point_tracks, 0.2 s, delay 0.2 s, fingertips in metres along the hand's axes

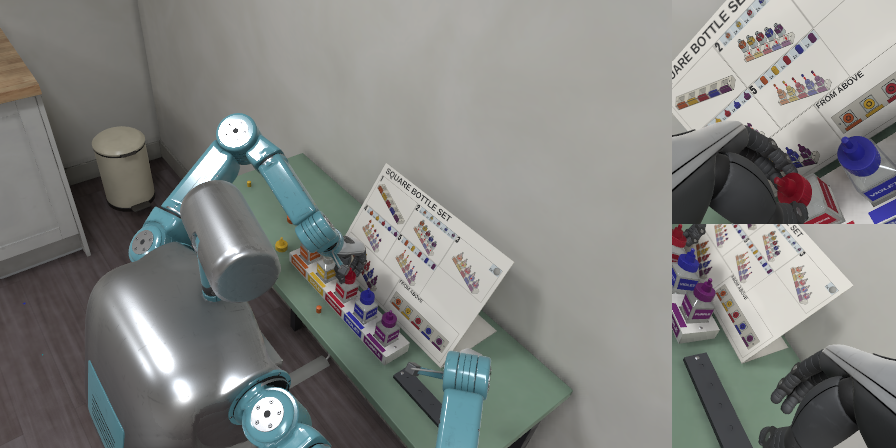R 231 318 1082, -6 75 66, 51 -54 67, 25, tips 15 27 124, 24 67 125, 6 66 125. L 29 122 1361, -6 75 66, -68 45 -58, 24, tips 15 -27 124, 25 -67 125, 6 -66 124. Base. Camera 1092, 6 -75 -66
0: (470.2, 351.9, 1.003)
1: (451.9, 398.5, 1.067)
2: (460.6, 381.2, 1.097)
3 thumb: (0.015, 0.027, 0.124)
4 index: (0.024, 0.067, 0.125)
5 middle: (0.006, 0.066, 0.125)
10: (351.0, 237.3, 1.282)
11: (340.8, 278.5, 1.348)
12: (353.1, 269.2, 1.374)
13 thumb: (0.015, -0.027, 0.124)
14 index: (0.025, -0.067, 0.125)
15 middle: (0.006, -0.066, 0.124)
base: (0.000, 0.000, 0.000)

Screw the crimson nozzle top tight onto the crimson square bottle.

0: (470.2, 351.8, 1.003)
1: (451.9, 398.5, 1.067)
2: (460.7, 381.1, 1.097)
3 thumb: (0.015, 0.027, 0.125)
5 middle: (0.006, 0.067, 0.125)
10: (351.2, 237.7, 1.282)
11: (341.0, 273.9, 1.361)
12: (353.1, 274.7, 1.362)
13 thumb: (0.018, -0.058, 0.113)
14 index: (0.022, -0.050, 0.119)
15 middle: (0.005, -0.053, 0.119)
